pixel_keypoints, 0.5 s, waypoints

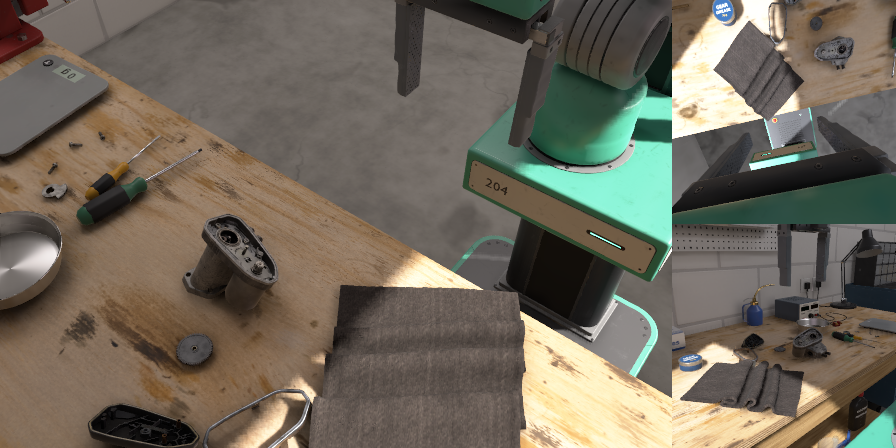R 117 -111 615, 3 66 75, -77 -46 44, 110. Camera 682, -3 -66 -75

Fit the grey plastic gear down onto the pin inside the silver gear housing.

R608168510639371525557318493
